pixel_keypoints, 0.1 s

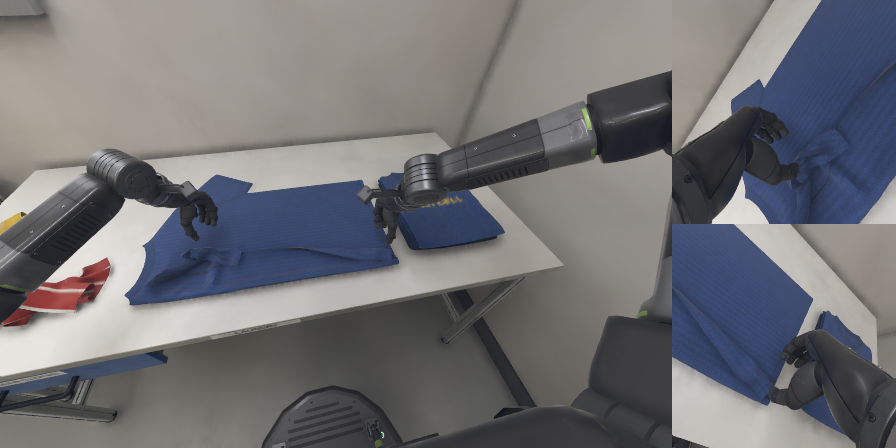R 125 19 621, 3 79 61, -20 -59 78, 47, tips 15 15 124, 21 77 125, 4 78 125, -12 78 121, -27 80 109. L -334 11 609, -5 79 61, -21 59 -78, 47, tips 15 -16 124, 21 -77 126, 4 -78 125, -12 -79 122, -28 -80 109. Base. Head -12 45. Camera 1364, 1 -67 -74

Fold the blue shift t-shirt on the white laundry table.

R555437466553513481543484485t500500500i500500500m500501500r500500500l500500500 L346430469355508480374480486t500500500i500499500m500499500r500500500l500500500 B500500500
